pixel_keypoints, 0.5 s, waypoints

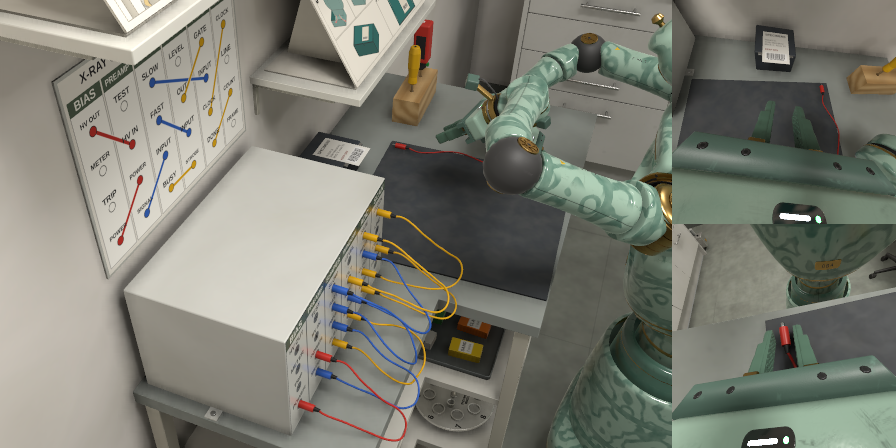R 516 -116 1733, 72 66 20, -35 60 -72, 26. L 235 -192 1562, -64 22 73, 55 -53 64, 26. Base. Camera 1891, 0 -76 -65

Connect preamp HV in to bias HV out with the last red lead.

R683372499717420494716428505 L653337500 B500500500
